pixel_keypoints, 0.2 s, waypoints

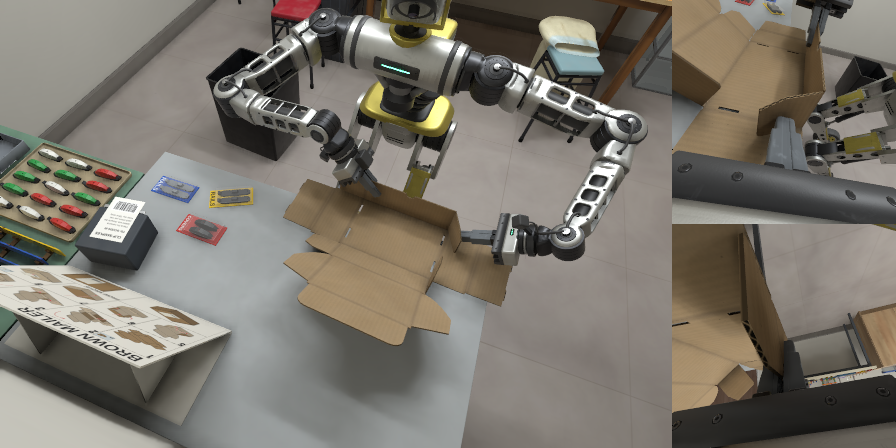R 101 -84 996, 61 66 44, 42 -74 52, 3. L 300 29 931, -82 -4 57, 40 -76 52, 0. Base. Camera 1630, 2 -56 -83

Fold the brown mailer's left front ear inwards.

R510396500538451503541445499 L665517503613507504610520500 B500500500
